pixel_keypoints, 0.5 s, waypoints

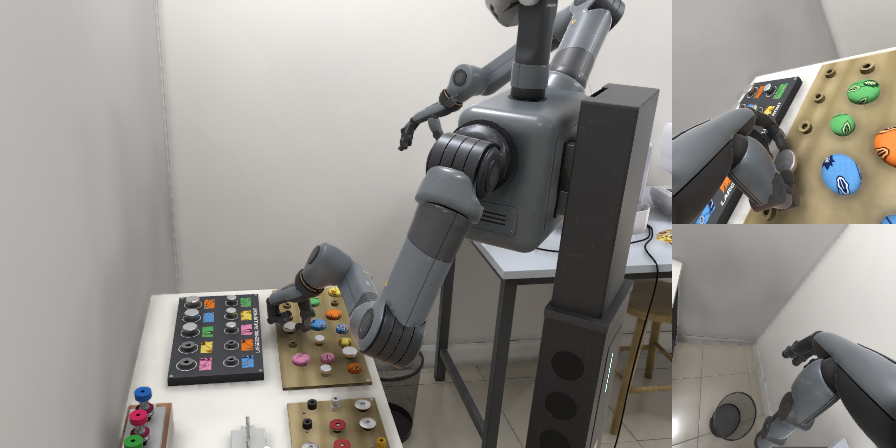R 234 -202 1876, -2 93 37, -84 -22 50, 96, tips 17 -13 122, 29 106 123, 6 107 125, -18 107 121. L -104 233 1570, -2 93 38, 88 19 -43, 16, tips 17 -24 108, 26 -68 109, 6 -44 75, -13 -40 67. Base. Camera 818, 2 -93 -37

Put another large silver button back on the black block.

L453582499457654501449651497t501495499i500506499m500500497r500500496 B500500500
